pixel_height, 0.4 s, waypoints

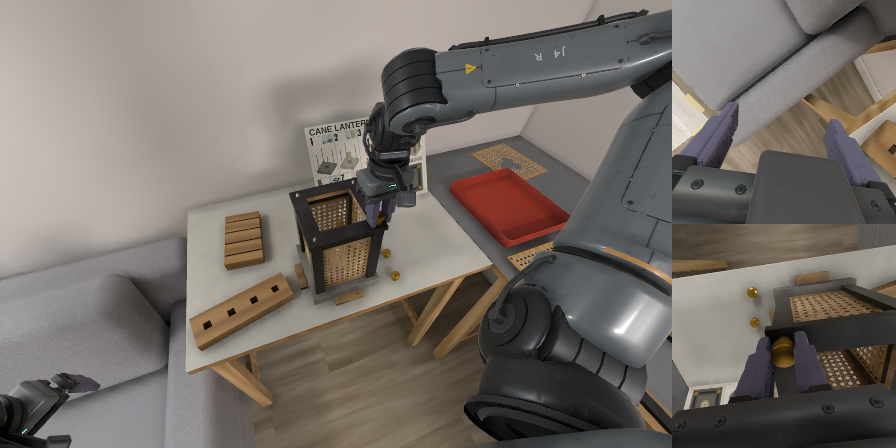R 92 416 389, 0 100 0, -92 0 -38, 24. L -469 555 55, -19 96 18, 45 -7 89, 94. Base. Head -63 48. Camera 682, 0 75 66, 100 0 0

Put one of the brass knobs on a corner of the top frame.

R378216266500491500515 L059416127500500500500 B500500500
